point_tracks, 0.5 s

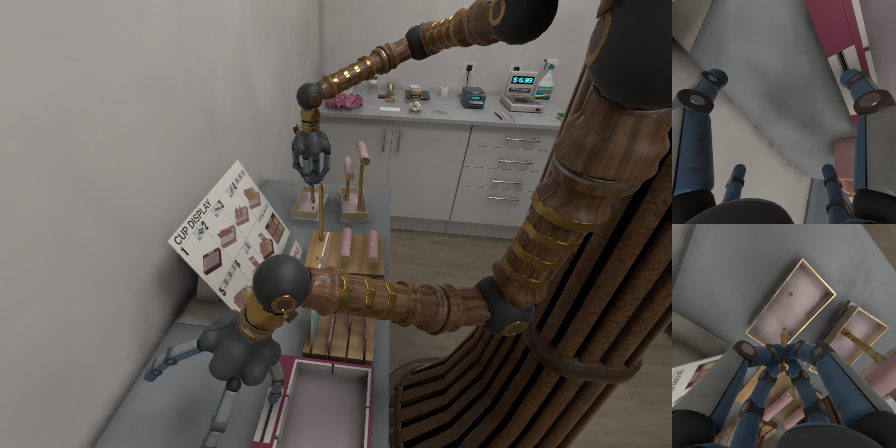R -84 -158 1245, -1 83 56, 97 15 -19, 7, tips 0 -14 178, 13 0 179, 0 13 178, -13 0 179. L -214 290 635, -49 73 48, 87 35 35, 195, tips 0 110 179, 110 0 179, 0 -110 179, -110 0 179. Base. Camera 719, 2 -83 -56
0: (310.1, 146.0, 1.178)
1: (307.4, 177.8, 1.248)
2: (314.7, 178.7, 1.243)
3: (0.000, -0.014, 0.178)
4: (0.013, 0.000, 0.179)
5: (0.000, 0.013, 0.178)
6: (-0.013, 0.000, 0.179)
10: (239.9, 346.6, 0.578)
11: (271.8, 394.8, 0.673)
12: (153.2, 372.4, 0.597)
13: (0.000, 0.110, 0.179)
14: (0.110, 0.000, 0.179)
15: (0.000, -0.110, 0.179)
16: (-0.110, 0.000, 0.179)
base: (0.000, 0.000, 0.000)

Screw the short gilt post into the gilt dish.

0: (310.3, 150.8, 1.188)
1: (308.4, 182.2, 1.258)
2: (313.8, 182.9, 1.254)
3: (0.000, 0.001, 0.170)
4: (-0.010, 0.000, 0.164)
5: (0.000, -0.008, 0.164)
6: (0.009, 0.000, 0.165)
10: (240.1, 346.6, 0.578)
11: (271.9, 394.7, 0.673)
12: (153.3, 372.4, 0.597)
